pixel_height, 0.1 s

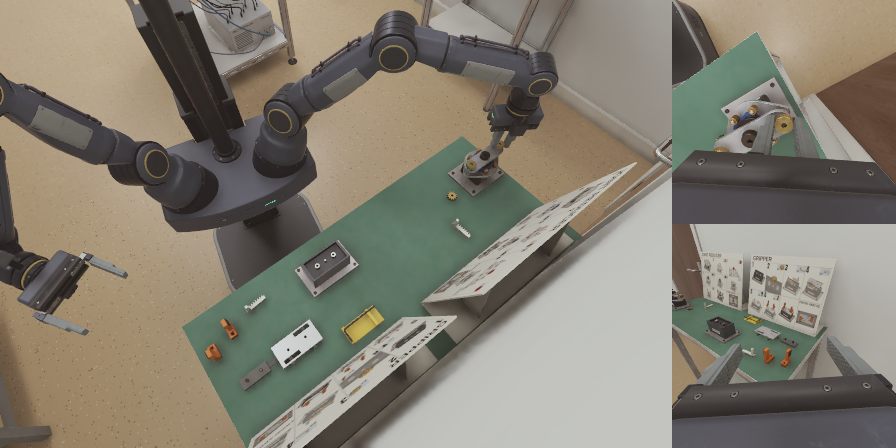R -485 676 189, 92 20 -33, -31 -11 -94, 110. L 403 789 634, 0 100 0, 100 0 4, 23. Base. Camera 890, -4 89 45, 100 4 0

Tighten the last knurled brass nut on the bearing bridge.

R100299213 L500142102499559501477
